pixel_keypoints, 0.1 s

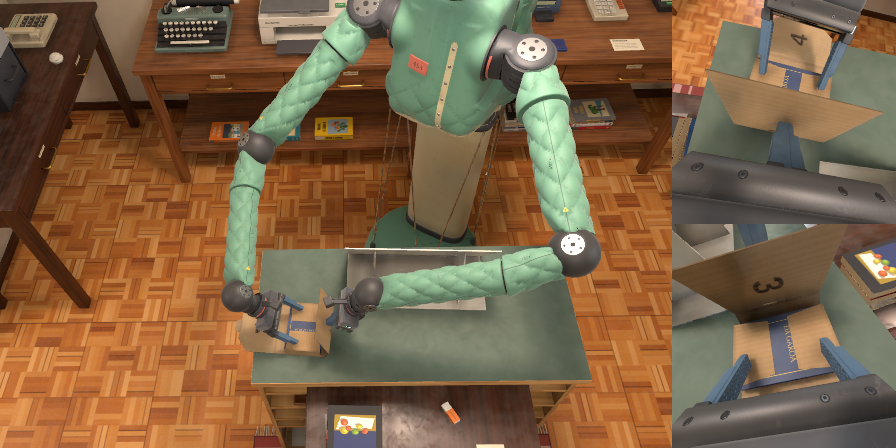R -117 291 1700, 73 45 51, -11 81 -57, 96. L -15 277 1662, -50 46 73, 9 -82 57, 0. Base. Camera 2451, -3 -58 -82

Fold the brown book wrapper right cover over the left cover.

R427625502462622502456676503 L509622506486637505485650502 B500500500
